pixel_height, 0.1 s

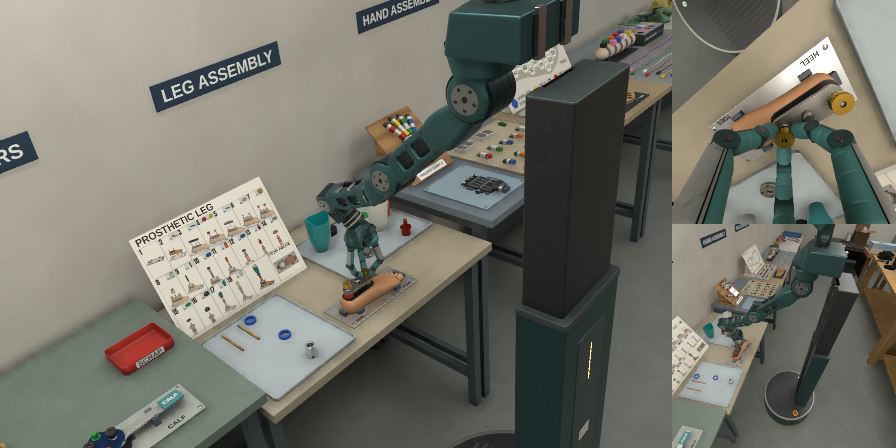R -55 1017 1478, 0 100 0, -93 0 36, 19, tips 0 -17 153, 16 9 152, -16 9 153. Base. Camera 1119, -7 50 86, 99 14 0

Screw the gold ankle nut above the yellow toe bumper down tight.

R364269102500557500486t500510496i489494495m512493494 B500500500
